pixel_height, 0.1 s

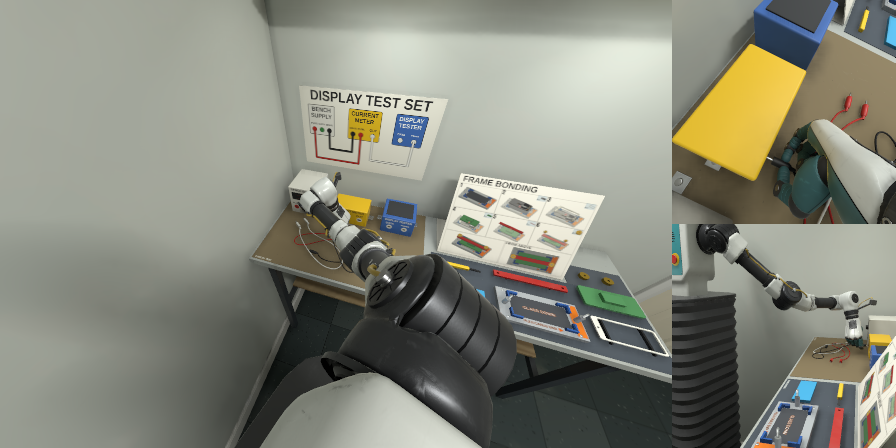R -4 680 670, -31 87 38, 87 42 -27, 0, tips 17 36 106, 19 56 108, 6 45 63, -10 43 56, -22 42 51. Base. Head -55 46. Camera 706, 0 72 69, 100 0 0

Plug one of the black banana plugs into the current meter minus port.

R335219027500500500500t502515491i502485489m500500500r500500500l500500500 B500500500
